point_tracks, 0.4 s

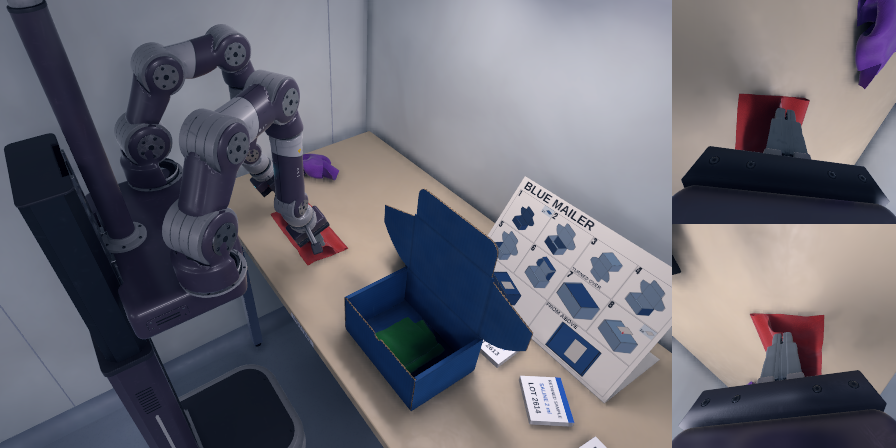R -47 48 1308, 25 44 87, -79 61 -8, 2. L -153 -81 1462, 38 52 77, 76 -65 6, 2. Base. Camera 951, -3 -75 -66
0: (303.8, 221.3, 1.205)
1: (320.6, 238.4, 1.309)
2: (314.2, 243.3, 1.308)
10: (264.5, 172.2, 1.370)
11: (286.7, 193.7, 1.463)
12: (281.1, 198.4, 1.461)
base: (0.000, 0.000, 0.000)

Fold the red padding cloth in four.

0: (293.4, 238.1, 1.209)
1: (311.4, 250.9, 1.317)
2: (305.6, 255.5, 1.316)
10: (254.2, 187.0, 1.378)
11: (278.5, 205.3, 1.472)
12: (273.7, 209.8, 1.472)
